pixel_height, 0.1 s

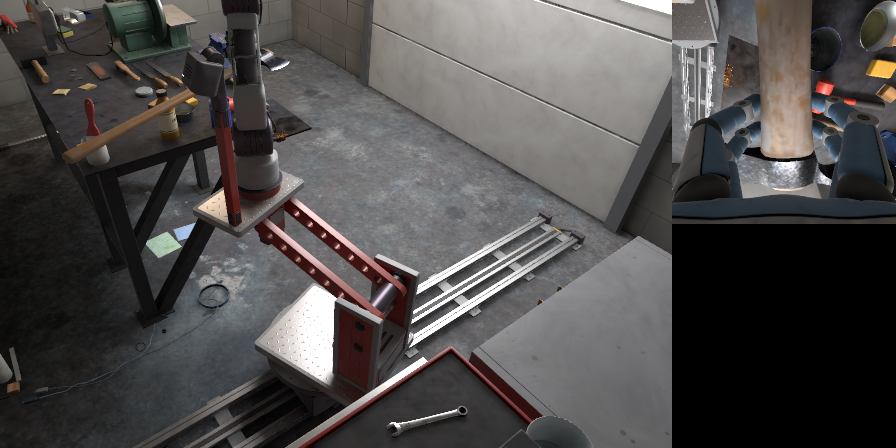R -327 792 1874, -7 99 7, -84 -10 53, 47, tips 19 -29 146, 18 34 146, -18 38 146, -18 -32 146. Base. Camera 1054, 1 64 77, 100 -2 0

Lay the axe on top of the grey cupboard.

R243062269502500501485t500530488i500454480m500455482r500543481 B492479550
